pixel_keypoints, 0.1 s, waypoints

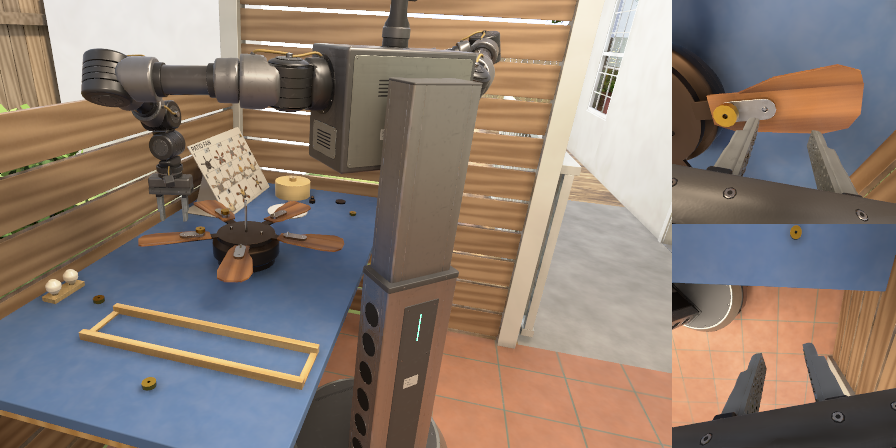R 251 -283 1662, -6 92 39, -3 -39 92, 40. L -465 -22 1305, -5 92 39, -100 -2 -8, 52. Base. Camera 1436, 6 -92 -39

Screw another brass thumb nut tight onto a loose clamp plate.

R571334500568386500566381500 L315436459305501452332497469 B500500500
